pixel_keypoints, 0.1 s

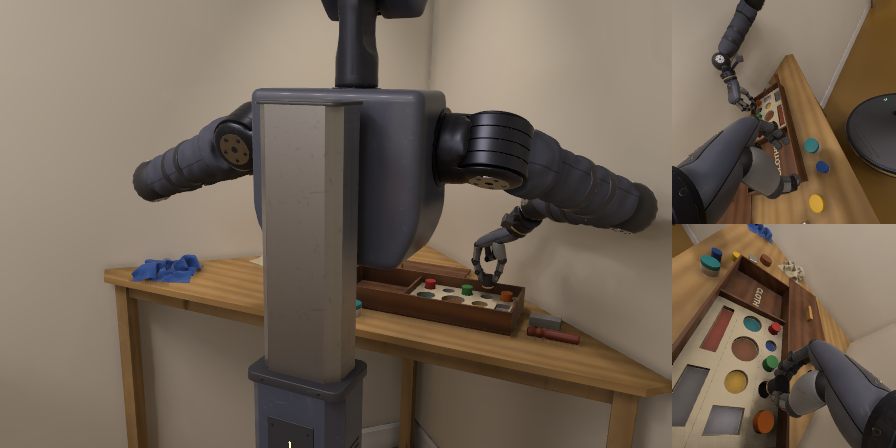R 379 128 1467, -1 97 24, -72 -17 68, 19, tips 14 27 124, 24 61 126, 6 61 125, -10 43 56, -22 42 51. L -24 25 1409, -1 97 24, -96 -8 26, 46, tips 15 -16 124, 23 -77 126, 6 -77 125, -10 -40 66, -21 -39 60. Base. Camera 550, 1 -97 -24

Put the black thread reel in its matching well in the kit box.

R653508500653579503646575496t502515496i498490497m500495498r500500500l500500500 L489441500477512499501516501t500500500i500500500m500500500r500500500l500500500 B500500500
